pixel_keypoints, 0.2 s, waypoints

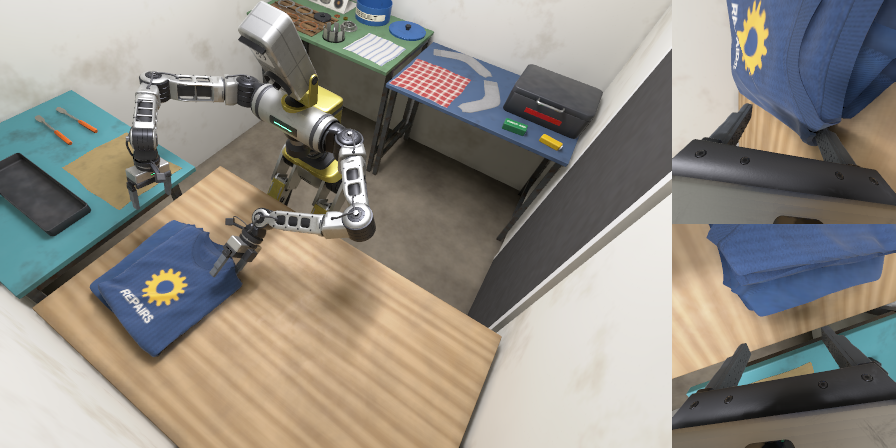R -578 -83 1127, -22 73 65, -54 47 -70, 100. L -340 148 1095, -61 78 11, 36 15 92, 85. Base. Camera 1841, 8 -59 -80

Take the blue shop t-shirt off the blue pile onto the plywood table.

R312412500333448500299471500 L412524503401570505378569506
